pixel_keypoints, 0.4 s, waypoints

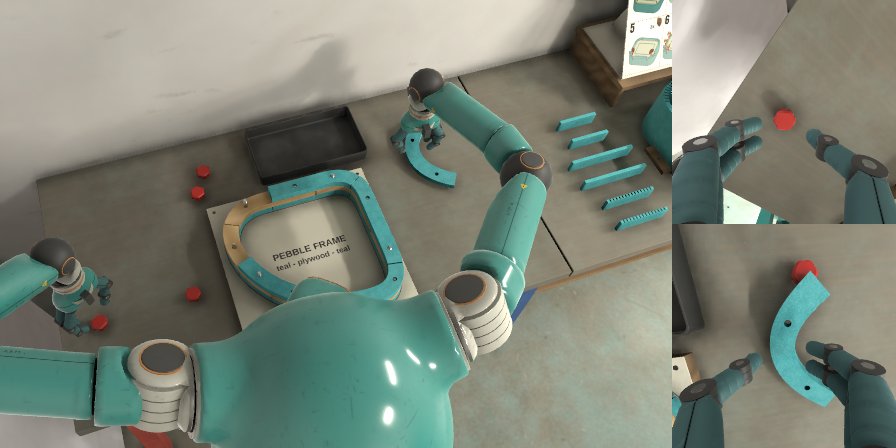R 190 -189 1592, 1 41 91, 96 -26 10, 47, tips 0 -33 146, 12 32 147, -12 32 147. L -488 176 1333, -3 51 86, 57 -70 43, 48, tips 0 33 146, 12 -32 147, -12 -32 146. Base. Camera 1325, 4 -51 -86

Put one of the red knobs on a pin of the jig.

R580357520565398521588387519t500500500i500500500m500500500 L238592500268613499245647501t500500500i500500500m500500500 B500500500
